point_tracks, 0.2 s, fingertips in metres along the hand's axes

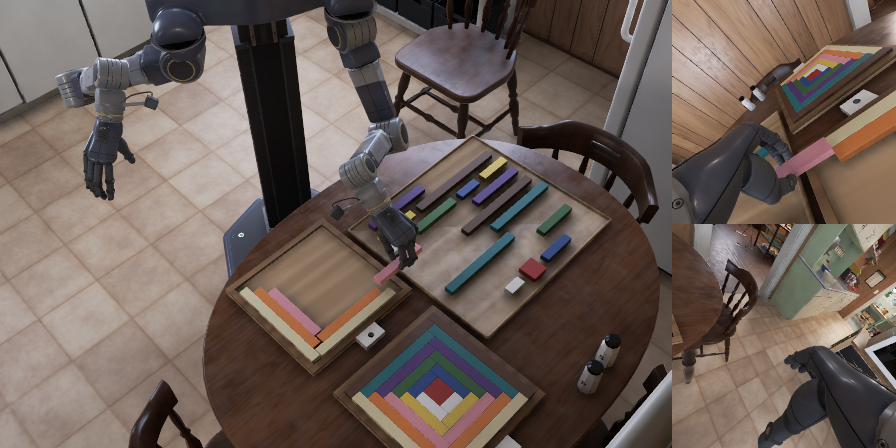R -499 -109 1657, 5 64 76, -28 74 -61, 96, tips 15 -12 123, 21 106 124, 4 106 125, -13 107 122, -28 104 102. L 148 86 1704, 16 72 68, -67 -43 61, 18, tips 15 -30 124, 23 -63 125, 6 -63 125, -9 -41 57, -21 -41 52. Base. Camera 1434, -5 -64 -76
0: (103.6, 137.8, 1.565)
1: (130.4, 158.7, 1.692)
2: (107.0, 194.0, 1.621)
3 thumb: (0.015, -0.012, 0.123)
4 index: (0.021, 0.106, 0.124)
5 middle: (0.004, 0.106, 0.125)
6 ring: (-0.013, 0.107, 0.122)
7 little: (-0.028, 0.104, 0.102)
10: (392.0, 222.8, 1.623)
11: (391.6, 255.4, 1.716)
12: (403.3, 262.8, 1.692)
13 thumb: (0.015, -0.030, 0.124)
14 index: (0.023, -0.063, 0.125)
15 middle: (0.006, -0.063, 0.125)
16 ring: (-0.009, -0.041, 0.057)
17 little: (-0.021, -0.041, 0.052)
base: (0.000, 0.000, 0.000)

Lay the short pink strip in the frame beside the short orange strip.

0: (103.7, 137.8, 1.565)
1: (130.5, 158.7, 1.692)
2: (107.1, 194.0, 1.621)
10: (370.1, 230.7, 1.613)
11: (375.3, 266.3, 1.697)
12: (382.2, 270.5, 1.681)
13 thumb: (0.017, -0.047, 0.118)
14 index: (0.022, -0.052, 0.122)
15 middle: (0.006, -0.055, 0.122)
16 ring: (-0.010, -0.041, 0.057)
